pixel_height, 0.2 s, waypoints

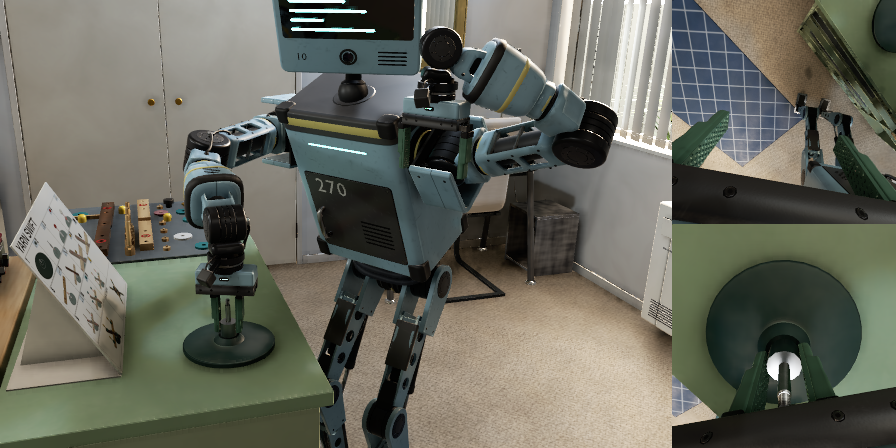R -202 596 1169, 0 100 0, -100 0 5, 31. L 178 275 1170, -1 100 0, -78 -1 62, 110. Base. Camera 643, 0 31 95, 100 -1 0

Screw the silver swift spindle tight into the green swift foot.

R227323047499553500489 L431165368500500499500 B500500500
